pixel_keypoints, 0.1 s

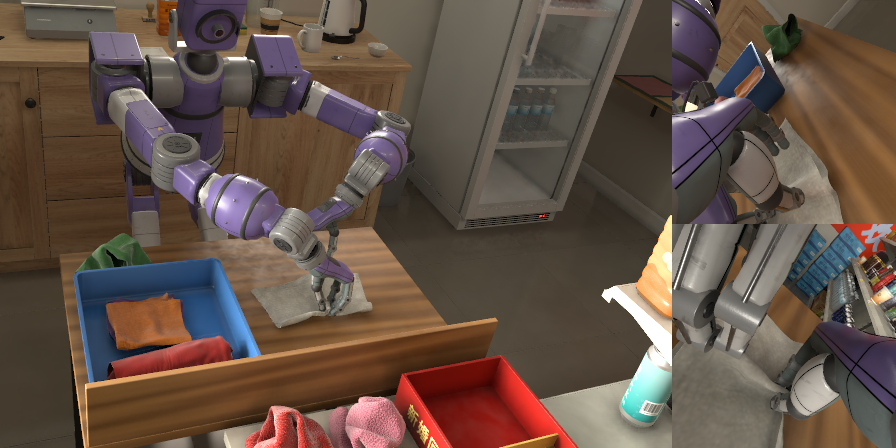R -16 171 1474, -10 89 44, 91 -9 39, 0, tips 14 34 125, 20 50 125, 4 49 126, -13 47 122. L -45 69 1521, -8 94 34, 91 -7 40, 50, tips 15 -15 124, 21 -79 125, 4 -79 125, -12 -80 121. Base. Camera 927, 16 -84 -52

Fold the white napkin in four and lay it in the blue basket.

R499538496489613497495611495t503521492i499489496m500493496r500500500 L482468500494543501463547499t500500500i500500500m500500500r500500500 B500500500
